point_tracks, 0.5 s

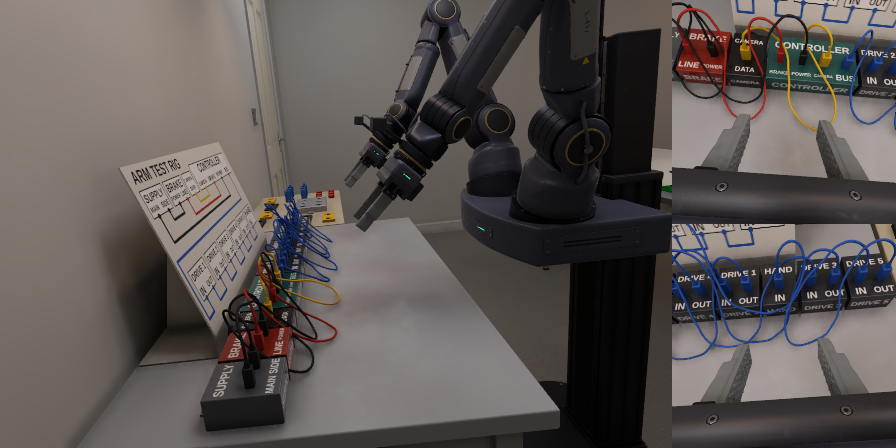R 38 -121 1221, -63 75 18, -2 -25 97, 60. L 48 -10 777, -62 76 18, -2 -25 97, 60. Base. Camera 371, -10 -96 -25
0: (376.3, 146.2, 1.200)
1: (349.4, 182.0, 1.182)
2: (347.9, 177.7, 1.260)
10: (405.5, 164.9, 0.755)
11: (360.0, 212.4, 0.816)
12: (363.5, 223.0, 0.739)
base: (0.000, 0.000, 0.000)

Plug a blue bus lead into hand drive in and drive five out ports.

done
